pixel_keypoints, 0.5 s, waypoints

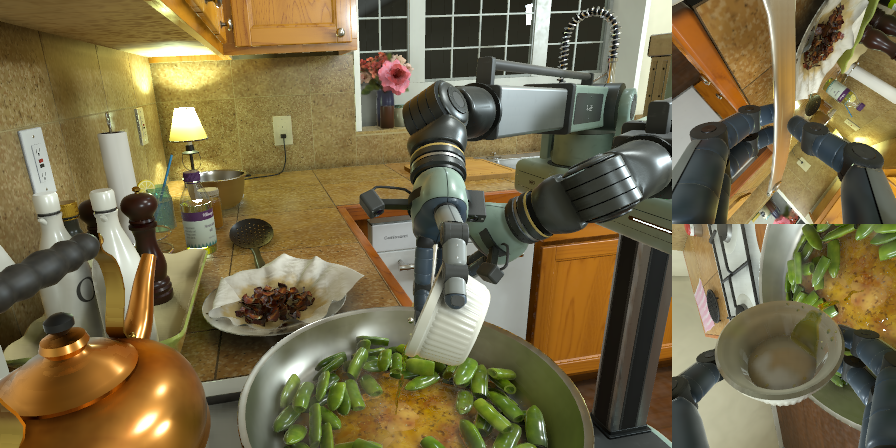R 99 80 410, -8 86 -50, 3 50 86, 78, tips 0 -51 146, 12 47 146, -12 42 146. L 137 51 654, -59 36 72, -71 -66 -25, 5, tips 0 12 144, 12 -9 145, -12 -12 147. Camera 370, -5 -95 -31

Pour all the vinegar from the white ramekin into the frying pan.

R596477519581598534604658470t500514500i500487499m500489499 L662506499588544500597557498t500494498i500509496m500511496
